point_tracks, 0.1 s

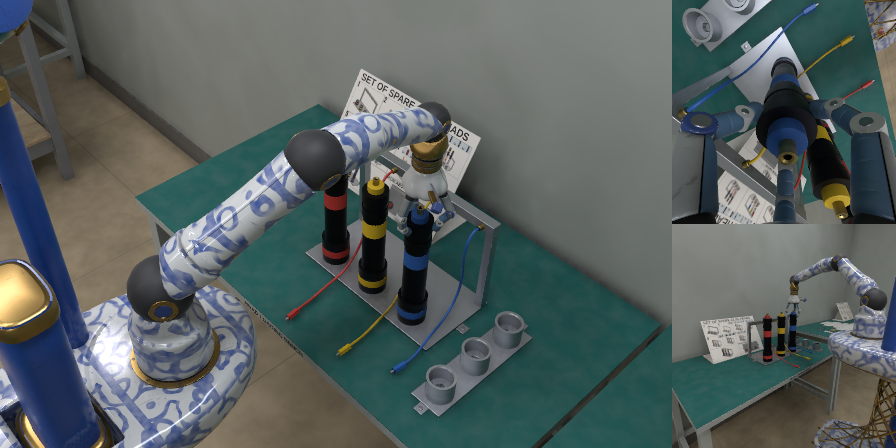R 175 -4 1645, 0 74 68, -94 -24 25, 52, tips 0 -31 146, 31 18 146, -29 19 146. Base. Camera 2132, 0 -73 -68
0: (424.3, 175.7, 1.563)
1: (436.7, 225.0, 1.635)
2: (403.0, 216.8, 1.654)
3: (0.000, -0.031, 0.146)
4: (0.031, 0.018, 0.146)
5: (-0.029, 0.019, 0.146)
base: (0.000, 0.000, 0.000)

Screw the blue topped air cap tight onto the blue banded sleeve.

0: (423.9, 175.6, 1.564)
1: (429.5, 227.6, 1.630)
2: (409.3, 213.7, 1.661)
3: (0.000, -0.008, 0.136)
4: (-0.005, 0.002, 0.129)
5: (0.005, 0.002, 0.128)
base: (0.000, 0.000, 0.001)
